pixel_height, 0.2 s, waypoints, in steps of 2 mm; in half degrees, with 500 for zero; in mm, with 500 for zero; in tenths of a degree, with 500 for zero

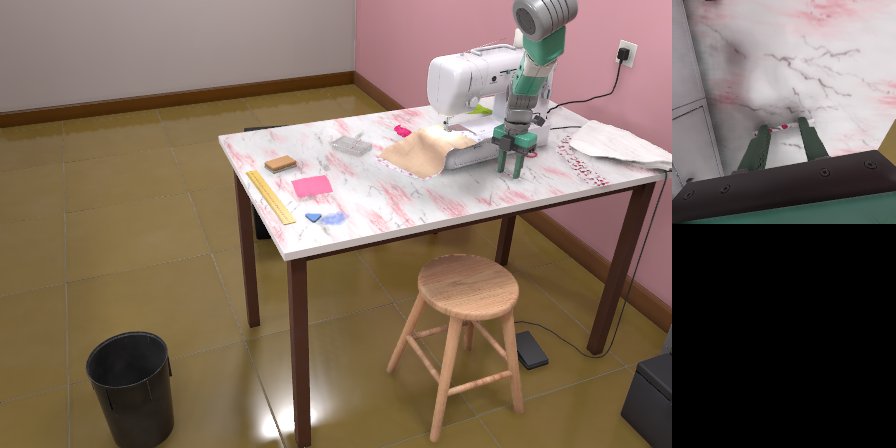R 486 765 1527, 0 100 0, 69 0 -73, 40. Base. Camera 1530, 0 52 85, 100 0 0

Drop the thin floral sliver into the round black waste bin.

R508170381500500500491 B500500500
